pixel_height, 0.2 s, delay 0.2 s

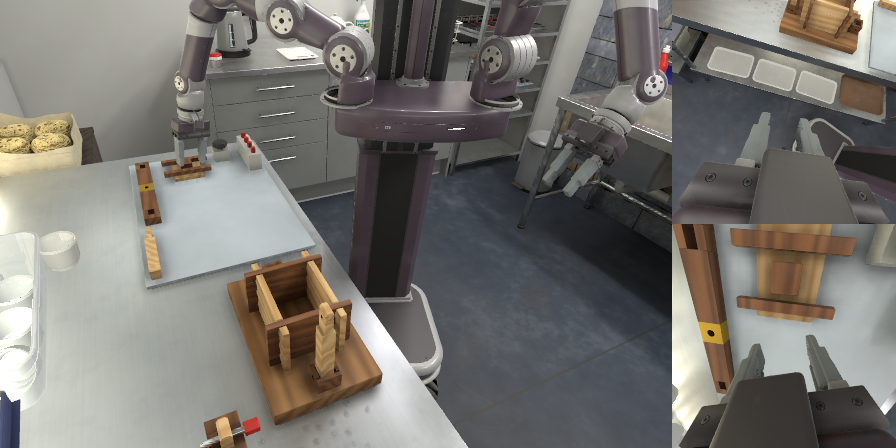R -405 586 1127, -12 99 -8, 75 15 64, 56. L 451 400 718, -57 75 -34, -51 0 86, 36. Base. Camera 673, 2 58 81, 100 -4 0

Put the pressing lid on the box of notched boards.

R185154068507530486500 L558182274500500500500 B500500500
